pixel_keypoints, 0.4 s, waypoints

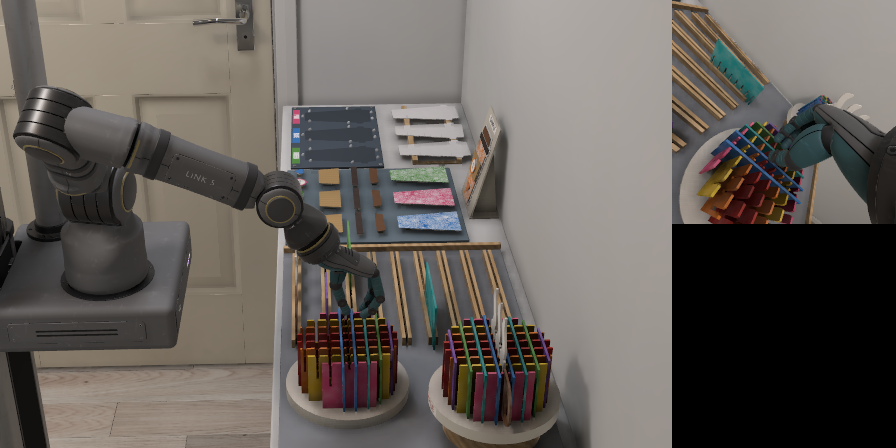R 28 122 1566, 0 87 49, 100 -1 3, 12, tips 12 27 105, 18 51 105, 4 52 105. Base. Camera 1811, 0 -87 -49

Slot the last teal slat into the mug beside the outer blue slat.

R586479578571578575594578575t500501500i500500500m500500500 B500500500
